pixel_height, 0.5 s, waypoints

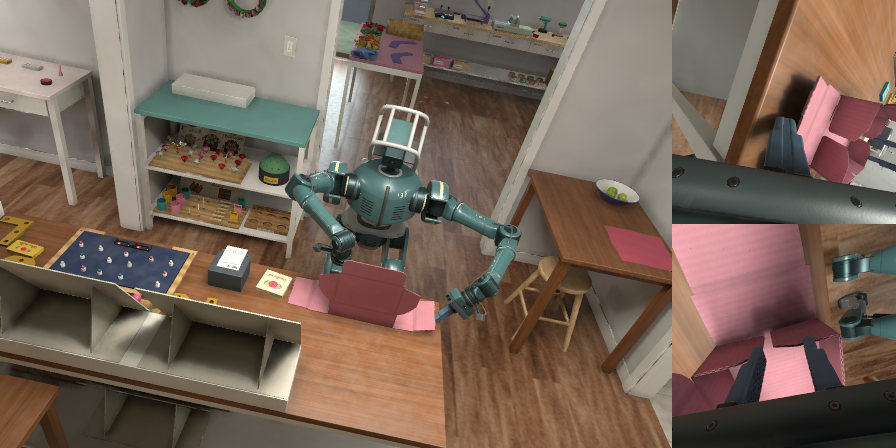R 182 1159 1223, 4 99 14, 16 -14 98, 42. L 547 1209 1148, -68 71 -15, -72 -70 -4, 0. Base. Camera 1233, 9 59 80, 99 -16 0

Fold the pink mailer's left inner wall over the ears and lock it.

R334284058501500500502 L431311049501500502514 B500500500
